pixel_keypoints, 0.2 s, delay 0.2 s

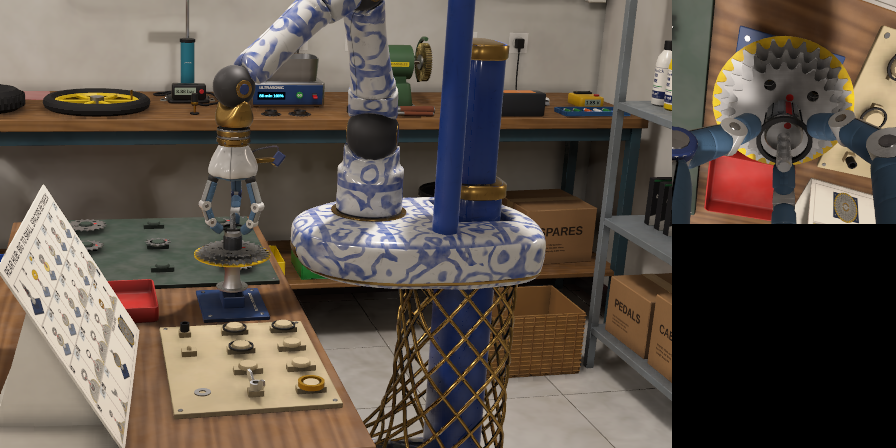R -188 0 1869, -4 96 28, -3 28 -96, 38, tips 0 -27 146, 24 14 146, -23 13 147. Base. Camera 689, 4 -96 -28

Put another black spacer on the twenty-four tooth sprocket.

R397415502397505498395515506t500502499i497498499m503499499 B500500500
